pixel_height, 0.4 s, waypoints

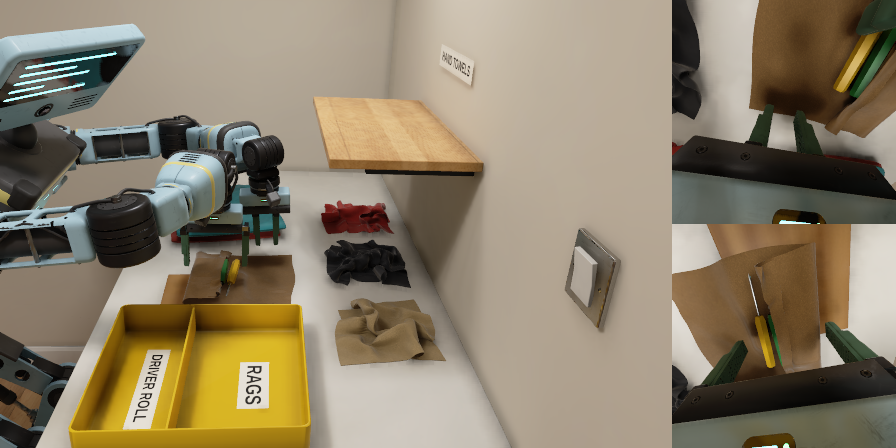R -223 600 1159, -1 100 1, -99 -1 -11, 110. L -128 605 1282, 5 100 1, -99 5 -11, 30. Base. Camera 661, 2 40 92, 100 -5 0

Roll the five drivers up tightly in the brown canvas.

R211259050499501500500 L279241049501500490500 B500499500
